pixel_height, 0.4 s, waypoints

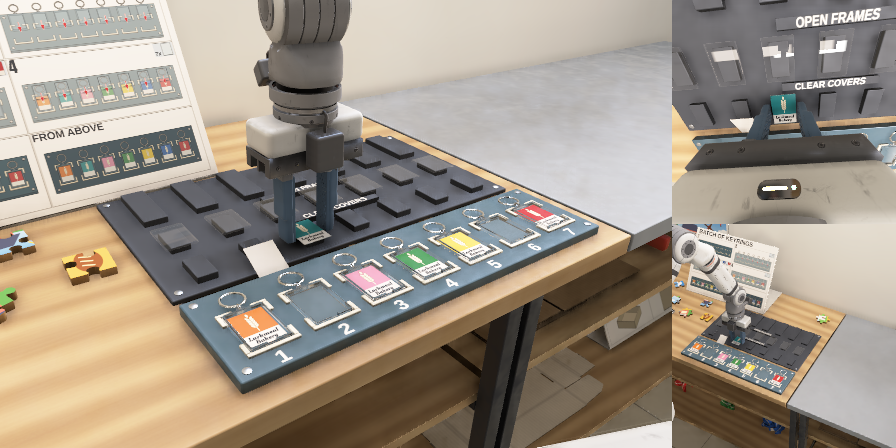R -25 306 570, 1 100 0, 81 0 58, 37. Camera 317, 1 47 88, 100 -2 0

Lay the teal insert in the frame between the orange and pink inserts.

R305218016500500500495
